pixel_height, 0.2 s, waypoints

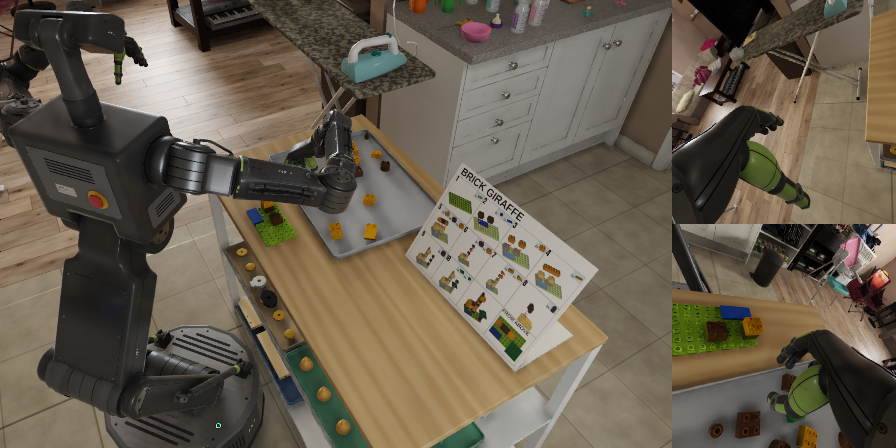R -104 984 1242, 0 100 0, -96 0 26, 42, tips 15 18 124, 24 75 126, 6 76 125, -10 40 66, -21 39 58. L -599 735 1427, 0 100 0, -36 0 -93, 96, tips 15 12 123, 21 -106 124, 4 -106 125, -13 -107 122, -28 -104 102. Base. Camera 1070, 0 69 73, 100 0 0

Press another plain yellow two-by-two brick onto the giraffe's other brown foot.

R311176085501533499501t500500500i501499500m500500500r500500499l500500502 L130071335 B500500500
